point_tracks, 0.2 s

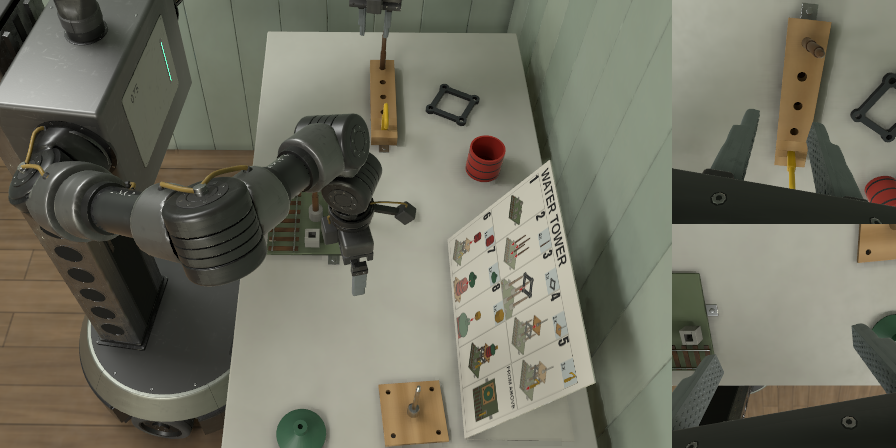R 24 58 1177, 0 58 82, 21 80 -56, 110. L 86 -435 1573, 0 58 81, 99 12 -9, 42. Base. Camera 1989, 0 -57 -82
0: (350.2, 215.9, 1.079)
1: (340.9, 226.6, 1.214)
2: (358.1, 290.7, 1.140)
10: (376.0, -17.0, 1.476)
11: (387.2, 30.3, 1.571)
12: (359.8, 27.6, 1.576)
base: (0.000, 0.000, 0.000)

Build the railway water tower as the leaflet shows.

0: (350.3, 215.9, 1.079)
1: (341.0, 226.6, 1.213)
2: (358.1, 290.8, 1.140)
10: (384.5, -23.9, 1.516)
11: (395.2, 22.3, 1.611)
12: (368.4, 19.8, 1.617)
